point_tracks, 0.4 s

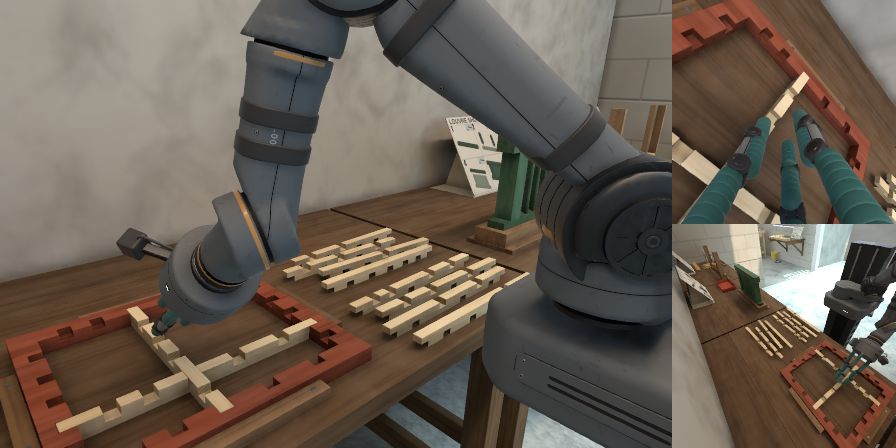R -231 128 636, -53 42 73, -41 -89 21, 31. Base. Camera 397, 1 -95 -31
0: (196.6, 287.4, 0.549)
1: (176.0, 331.8, 0.631)
2: (163.8, 297.9, 0.642)
base: (0.000, 0.000, 0.000)

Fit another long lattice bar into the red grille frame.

0: (227.3, 254.5, 0.601)
1: (198.0, 302.5, 0.675)
2: (183.1, 272.3, 0.683)
